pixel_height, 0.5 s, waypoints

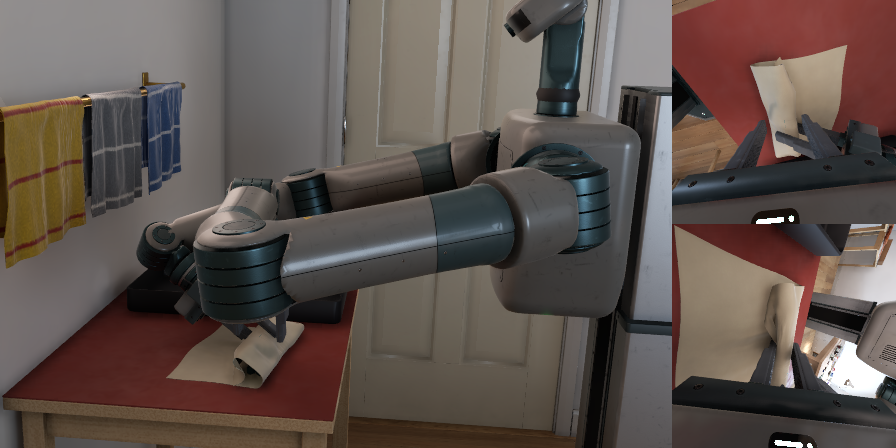R -106 510 1265, 79 57 -23, 57 -82 -7, 27. L -115 476 1218, 1 94 35, -98 -6 20, 66. Base. Camera 539, 1 23 97, 100 -3 0

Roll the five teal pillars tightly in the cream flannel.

R266337029500500500499 L259333054 B500500500
